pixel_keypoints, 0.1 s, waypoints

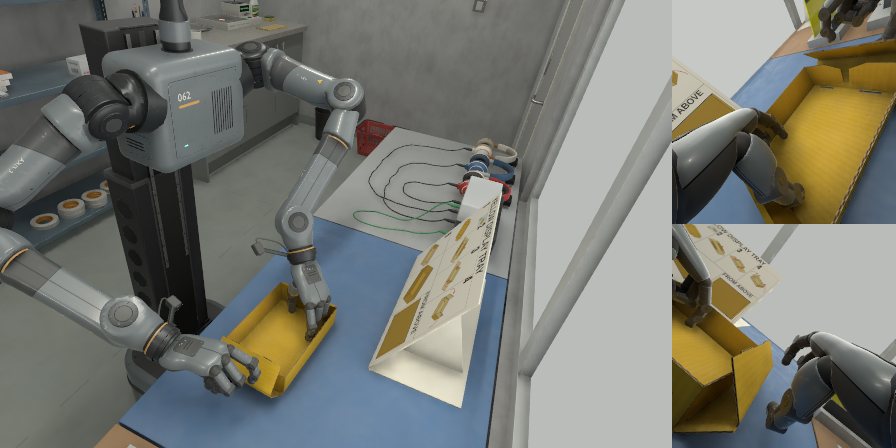R -176 288 732, 42 83 37, 86 -23 -46, 35, tips 17 10 119, 27 79 113, 6 44 74, -13 40 67. L -75 216 924, -17 84 52, -58 -51 63, 46, tips 17 -4 122, 27 -89 123, 6 -44 75, -13 -40 67. Camera 1541, 10 -82 -56

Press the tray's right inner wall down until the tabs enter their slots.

R366670516394744508410742516t501516496i499488497m500500497r500500497 L472588510458636506473663511t504497501i500502501m500500500r500500500
